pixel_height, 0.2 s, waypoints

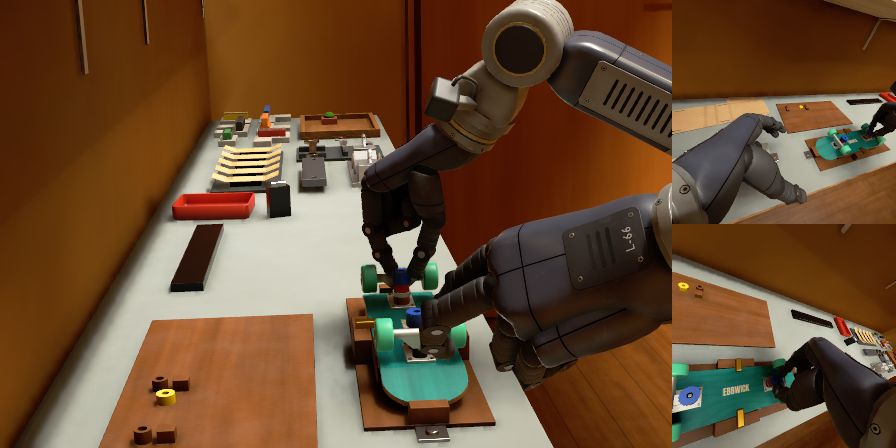R 55 268 866, 0 100 0, -83 0 55, 4, tips 16 34 124, 16 61 125, 7 45 63, -10 43 56, -22 41 51. L 111 210 544, -2 70 71, 100 0 3, 91, tips 15 6 124, 24 -100 125, 6 -101 125, -10 -40 66, -21 -39 59. Base. Camera 331, -1 26 97, 100 3 0

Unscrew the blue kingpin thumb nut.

R403263061500446500496t500511497i502487496m500500500r500500500l501500501 L530325120500500500501t500501500m500500500r500500500l500500500 B500500500
